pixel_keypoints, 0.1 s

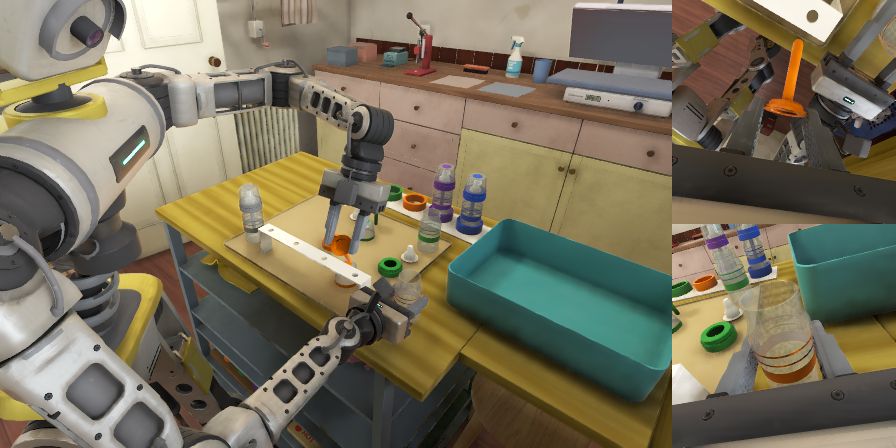R 143 140 810, 67 -23 70, 73 34 -59, 50. L 10 33 740, -23 94 25, 87 32 -37, 39. Base. Camera 603, -2 -85 -53

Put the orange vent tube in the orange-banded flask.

R534640500559595497585616504 L540420518535525493508512491 B500500500
